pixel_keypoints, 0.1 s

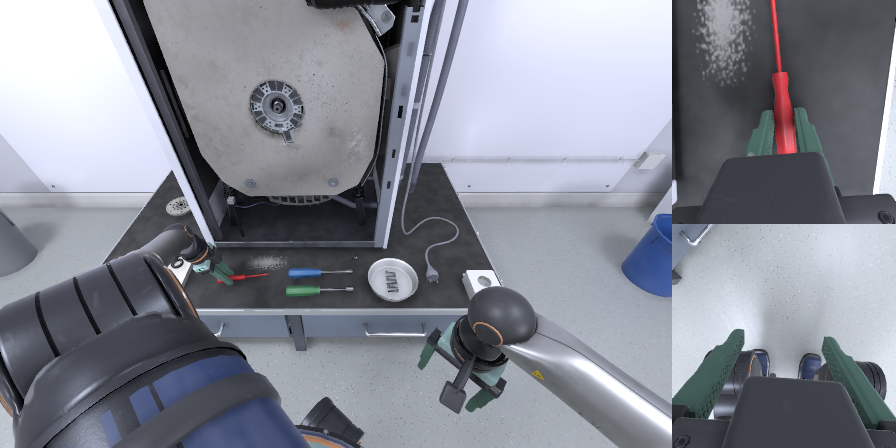R 189 270 485, 0 72 69, 71 49 -51, 80. L -332 166 887, 28 59 76, 14 76 -64, 20. Head 45 44. Camera 753, 0 -72 -69

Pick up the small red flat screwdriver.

R631692500 L369548495393582502394574488
